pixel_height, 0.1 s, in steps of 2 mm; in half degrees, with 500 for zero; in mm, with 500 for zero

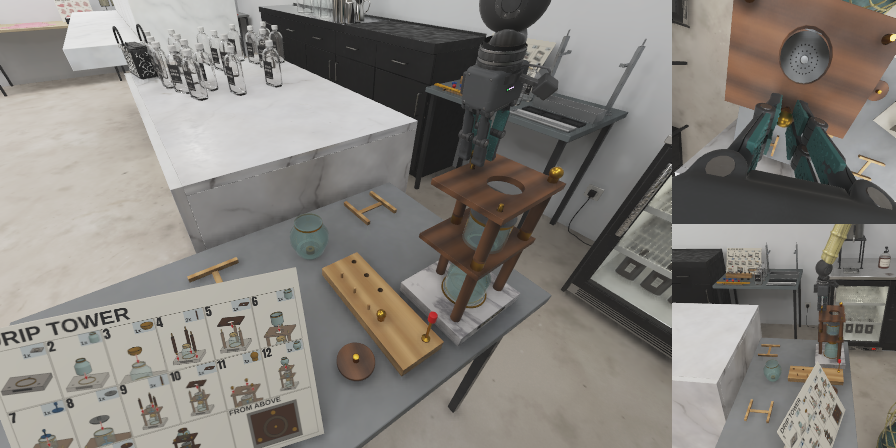R 258 258 524, 10 99 8, -83 12 -55, 17. Camera 1382, 0 64 77, 100 0 0

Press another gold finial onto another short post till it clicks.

R476151560500500500483
